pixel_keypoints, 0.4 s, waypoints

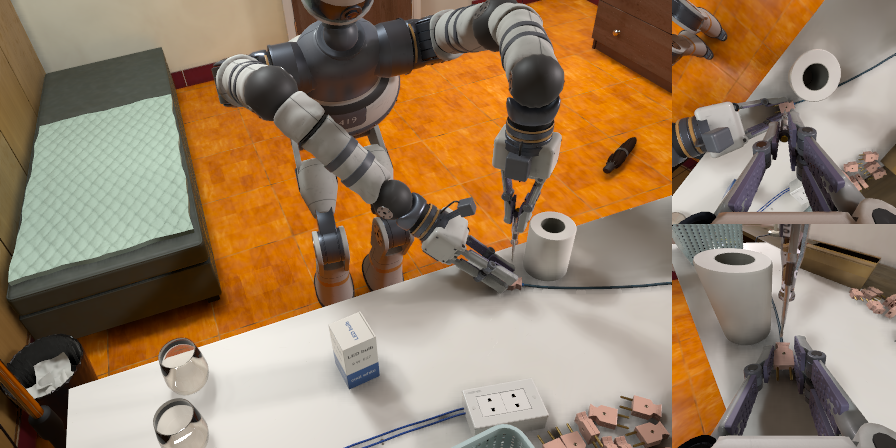R 289 85 977, 84 55 5, -33 57 -75, 25. L 287 -16 891, 11 75 66, 85 27 -45, 10. Camera 766, -11 -74 -66

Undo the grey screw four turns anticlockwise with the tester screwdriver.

R605532469665569477666581495 L686356488682457491671449489
